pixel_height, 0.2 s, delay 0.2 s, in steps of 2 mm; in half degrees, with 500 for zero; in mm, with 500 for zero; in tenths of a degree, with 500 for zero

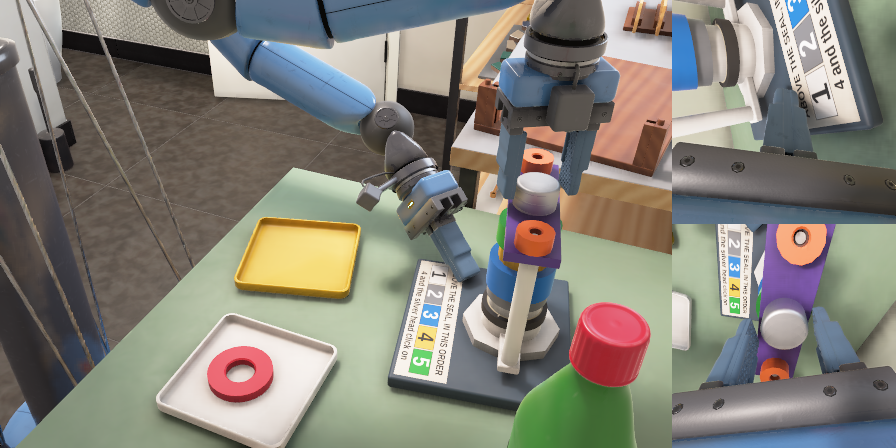R 201 350 564, 1 100 0, 100 -1 9, 54. L 162 543 658, 43 54 -72, -28 84 47, 0. Base. Camera 1418, -1 58 81, 100 1 0

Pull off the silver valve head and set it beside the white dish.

R538193526500500500500 L464276432502500502500 B500500500
